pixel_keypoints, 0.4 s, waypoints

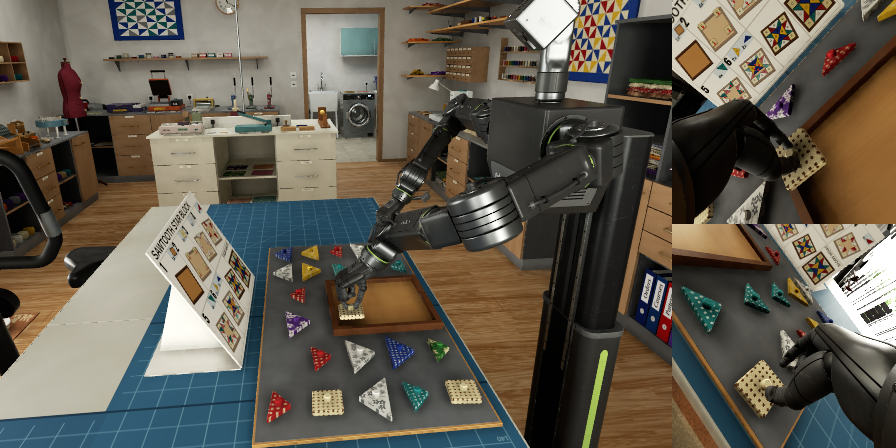R 164 36 1492, 1 94 33, -90 15 -40, 16, tips 13 19 104, 12 60 105, 5 37 63, -8 34 55, -18 33 50. L 32 183 1081, 2 95 33, 100 -2 0, 4, tips 13 -26 104, 13 -48 106, 6 -38 54, -8 -35 48, -18 -35 44. Base. Camera 597, -2 -94 -33

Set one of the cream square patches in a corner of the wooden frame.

R553464504t500500500i501499500m500500500r499500500l500500499 L514551503516623504509623504t500492498i502510497m500500500r500500500l500500500 B500500500
